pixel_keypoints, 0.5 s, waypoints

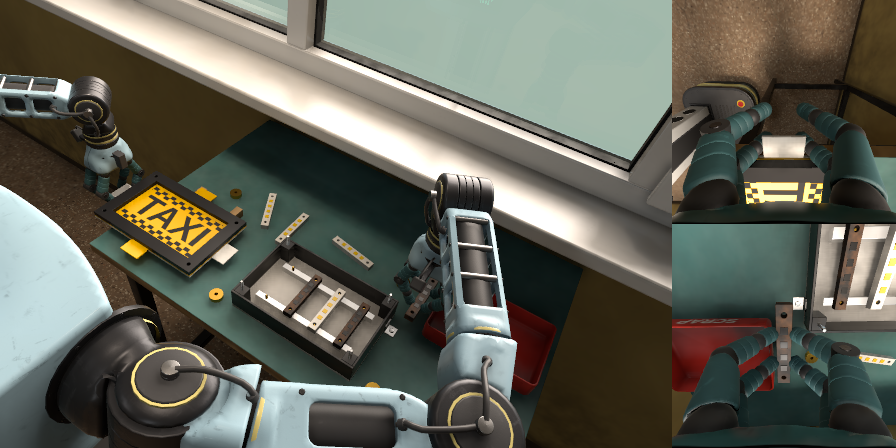R 146 120 795, -11 69 71, -83 -45 32, 10, tips 19 -13 130, 19 13 130, -19 13 130, -19 -13 130. L -461 -67 1004, -10 69 71, 53 -57 63, 25, tips 19 20 131, 19 -20 131, -19 -21 131, -19 21 131. Base. Camera 731, 10 -69 -72

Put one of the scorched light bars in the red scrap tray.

R691570482669642486658632482t500513495i500480490m500480490r500520490 L269383499293442501274461497t500500500i500500500m500505499r500495499 B500500500
